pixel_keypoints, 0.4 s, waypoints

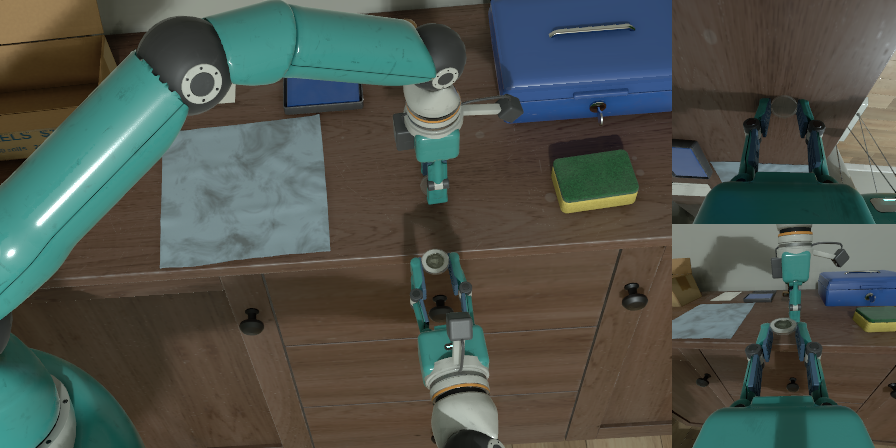R 116 54 1163, -11 -83 55, 99 -14 -1, 30. L 126 -57 1293, 9 54 84, 11 83 -54, 34. Camera 1080, -9 -54 -84

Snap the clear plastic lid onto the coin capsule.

R617709500581572500616565500 L596346501599454503594412499
